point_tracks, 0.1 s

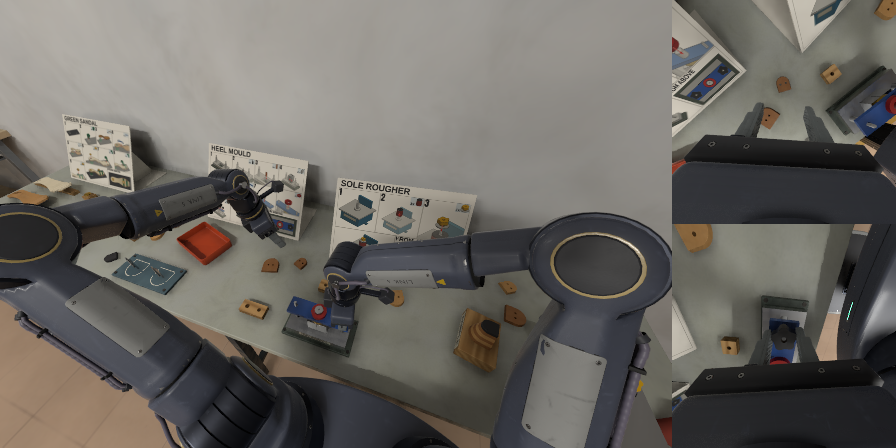R 19 234 604, 0 71 71, -13 70 -70, 33. L -172 35 716, 31 55 77, 45 63 -63, 58. Base. Camera 710, 0 -71 -71
0: (343.9, 292.7, 0.519)
1: (343.6, 306.9, 0.623)
2: (341.4, 327.6, 0.585)
10: (253.7, 210.6, 0.623)
11: (280.8, 243.7, 0.692)
12: (273.0, 226.3, 0.741)
base: (0.000, 0.000, 0.000)

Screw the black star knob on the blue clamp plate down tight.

0: (344.0, 292.9, 0.519)
1: (344.1, 304.7, 0.626)
2: (341.2, 329.8, 0.582)
10: (253.9, 210.7, 0.623)
11: (280.9, 243.8, 0.692)
12: (273.0, 226.3, 0.741)
